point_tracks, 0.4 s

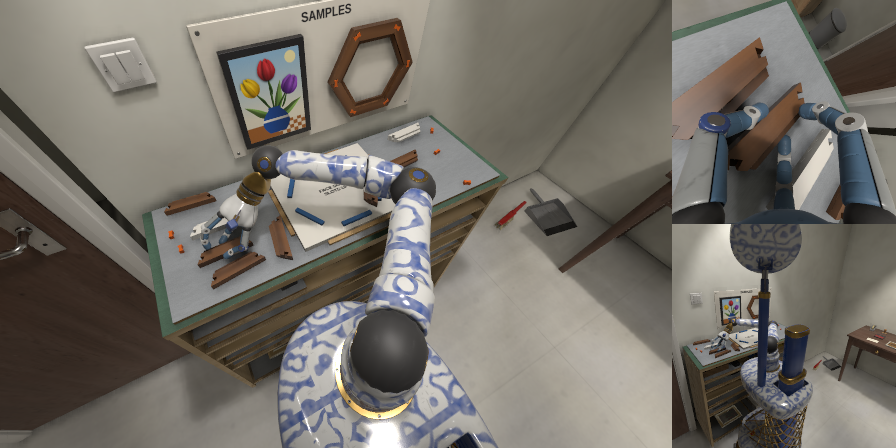R -291 55 726, -56 77 30, -76 -62 20, 43, tips 0 -29 147, 24 14 147, -27 16 147. Base. Head -28 54. Camera 659, 0 -59 -81
0: (241.0, 207.3, 0.690)
1: (227.6, 253.0, 0.720)
2: (210.7, 237.1, 0.733)
3: (0.000, -0.029, 0.147)
4: (0.024, 0.014, 0.147)
5: (-0.027, 0.016, 0.147)
base: (0.000, 0.000, 0.000)
head: (-0.485, 0.938)

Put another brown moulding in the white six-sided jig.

0: (241.0, 207.2, 0.690)
1: (224.7, 250.3, 0.722)
2: (213.5, 239.7, 0.730)
3: (0.000, -0.022, 0.145)
4: (0.018, 0.010, 0.144)
5: (-0.019, 0.010, 0.144)
